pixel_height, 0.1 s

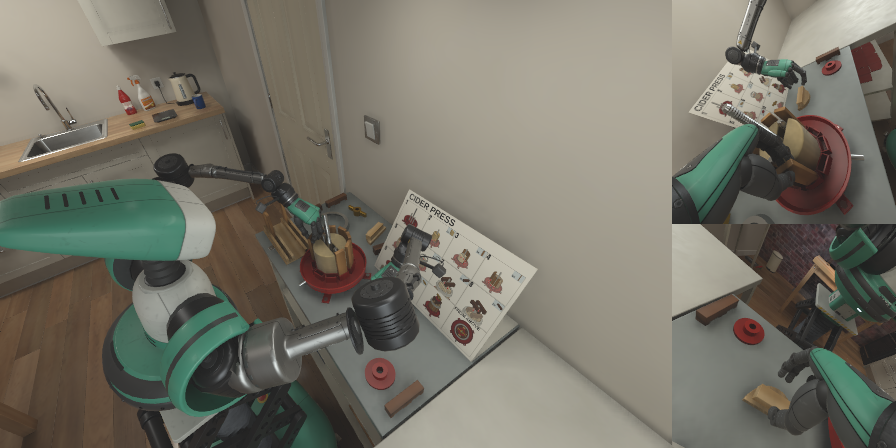R 66 756 516, 0 100 -1, -84 0 -54, 44, tips 15 18 124, 24 76 125, 6 76 125, -10 40 66, -21 38 59. L -160 672 744, 2 100 0, -90 2 44, 7, tips 15 -35 124, 24 -57 125, 6 -56 126, -10 -43 56, -22 -42 51. Base. Camera 831, -7 64 76, 99 11 0

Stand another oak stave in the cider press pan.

R388305075t500500500i500500500m500500500r500500499l500500500 L310237158500500500502t500500500i500498500m500498500r500500500l501501501 B500500500
